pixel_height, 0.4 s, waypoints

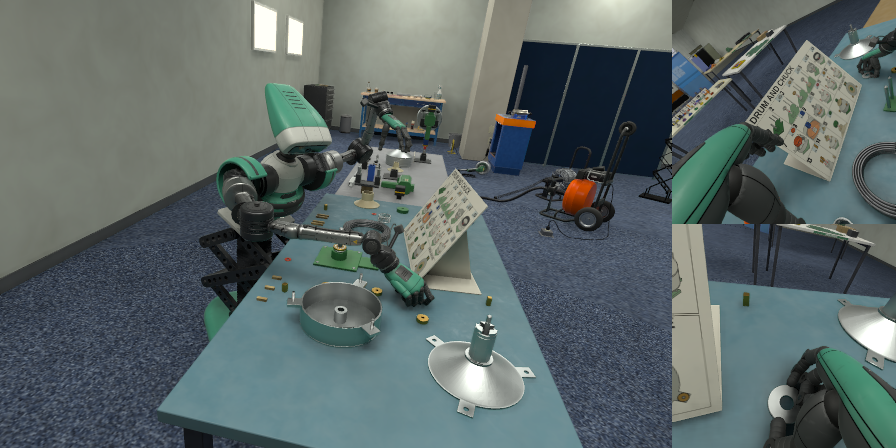R 274 602 971, 27 91 31, 76 -1 -65, 24, tips 17 20 106, 16 73 107, 6 43 70, -10 40 62, -21 40 56. L 246 287 1568, 3 98 -17, -68 14 72, 96, tips 15 12 123, 21 -106 124, 4 -106 125, -13 -107 122, -28 -104 102. Base. Camera 598, 3 37 93, 100 -8 0

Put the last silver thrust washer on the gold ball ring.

R413298000500500500485t499508498i501492497m500500495r500501496l500501497 L391148311 B500500500
